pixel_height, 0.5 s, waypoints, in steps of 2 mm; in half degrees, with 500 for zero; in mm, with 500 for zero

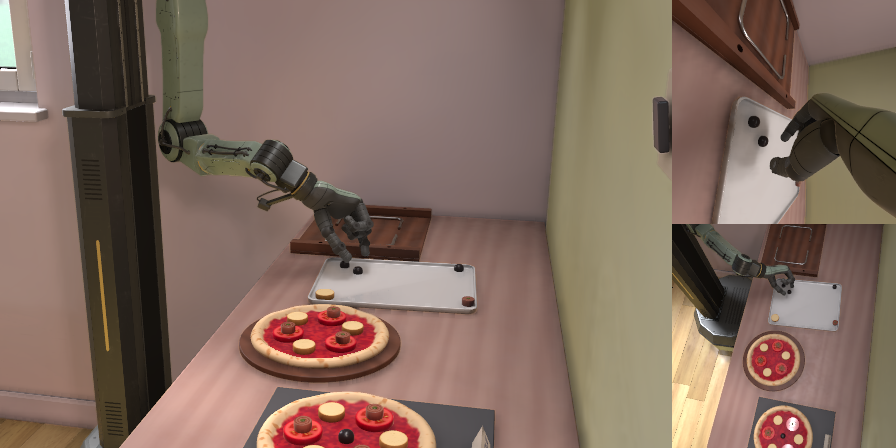R 42 548 1574, 42 79 -45, 72 1 69, 19, tips 20 29 149, 20 83 150, 8 53 90, -13 48 79. Camera 1404, 0 30 96, 100 0 0

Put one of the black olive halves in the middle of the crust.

R356253423501497500501t500500500i500500500m500500499r500500499
